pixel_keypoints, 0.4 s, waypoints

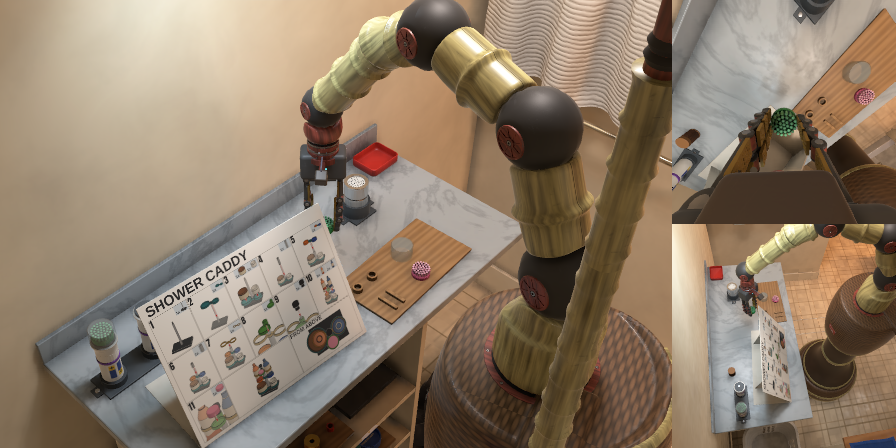R -26 -5 1788, 0 79 61, 100 0 1, 39. Base. Camera 1370, 1 -74 -68

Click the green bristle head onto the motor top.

R418443458417515461427512464 B500500500
